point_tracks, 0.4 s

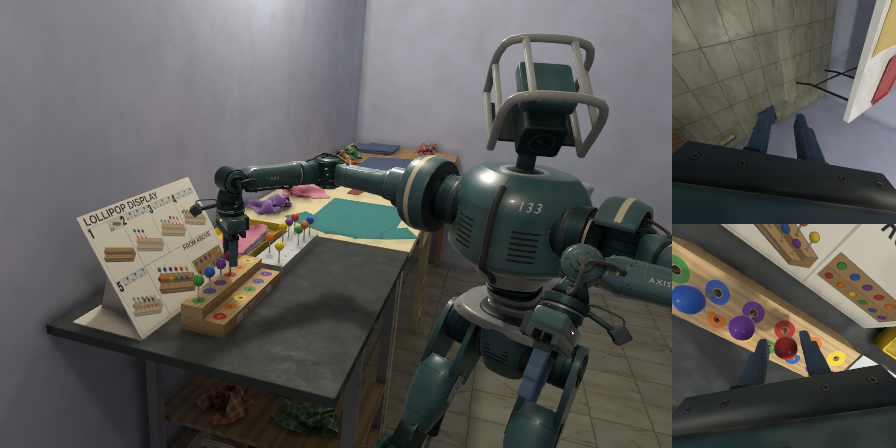R -272 88 1363, -6 94 32, -45 -32 83, 40. L 290 251 794, -44 89 -14, -50 -37 -78, 28. Base. Camera 659, 7 -94 -33
0: (229.4, 213.1, 1.324)
1: (232.9, 261.8, 1.338)
2: (226.2, 253.1, 1.388)
10: (558.5, 317.5, 0.811)
11: (524.7, 388.5, 0.776)
12: (531.8, 392.5, 0.813)
base: (0.000, 0.000, 0.000)

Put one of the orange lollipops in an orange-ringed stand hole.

0: (231.3, 191.6, 1.316)
1: (235.2, 240.7, 1.331)
2: (228.1, 232.8, 1.381)
10: (558.5, 317.4, 0.811)
11: (524.8, 388.4, 0.776)
12: (531.9, 392.4, 0.813)
